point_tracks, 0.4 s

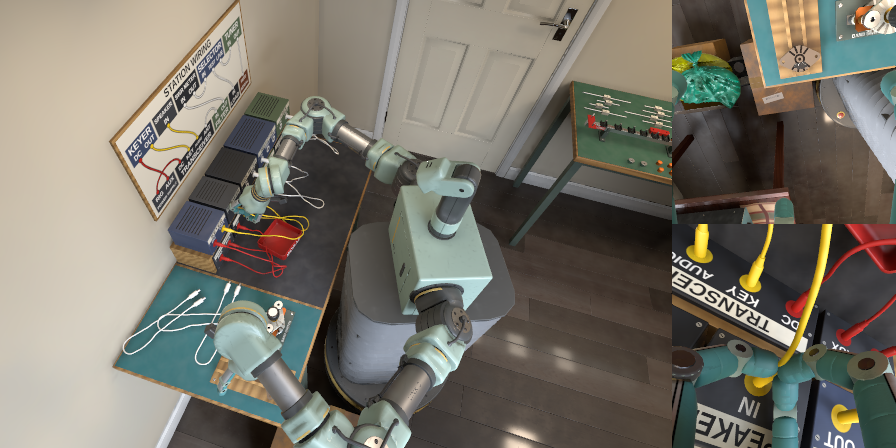R -300 -37 1299, -51 35 79, -28 79 -54, 0, tips 0 -13 133, 4 2 131, -6 5 131. L -166 305 847, -5 56 83, -6 -83 55, 142, tips 0 82 147, 71 -41 147, -71 -41 147. Base. Camera 1190, 5 -56 -83
0: (255.7, 196.6, 1.205)
1: (244.0, 209.1, 1.304)
2: (241.5, 213.9, 1.293)
3: (0.000, -0.013, 0.133)
4: (0.004, 0.002, 0.131)
5: (-0.006, 0.005, 0.131)
10: (249.8, 350.2, 0.747)
11: (258.6, 329.4, 0.891)
12: (255.1, 408.3, 0.802)
13: (0.000, 0.082, 0.147)
14: (0.071, -0.041, 0.147)
15: (-0.071, -0.041, 0.147)
base: (0.000, 0.000, 0.000)

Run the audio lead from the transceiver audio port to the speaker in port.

0: (256.1, 196.7, 1.205)
1: (244.2, 209.1, 1.304)
2: (241.8, 213.9, 1.294)
3: (0.000, -0.014, 0.130)
4: (0.009, 0.005, 0.129)
5: (-0.010, 0.006, 0.129)
10: (249.5, 350.2, 0.747)
11: (258.3, 329.4, 0.892)
12: (254.8, 408.3, 0.802)
